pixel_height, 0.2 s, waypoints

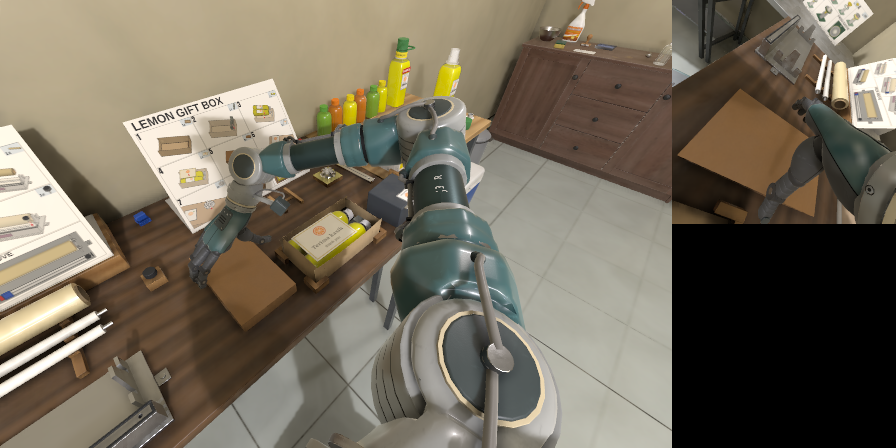R -216 499 370, 2 100 1, -71 2 -71, 96, tips 15 -36 107, 21 129 108, 4 128 110, -13 120 110, -31 117 93. Base. Head -56 45. Camera 560, 0 71 70, 100 0 0

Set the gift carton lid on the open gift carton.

R237262061500500500499t500500499i500501499m500502498r501510495l501506493 B500500500 E501500
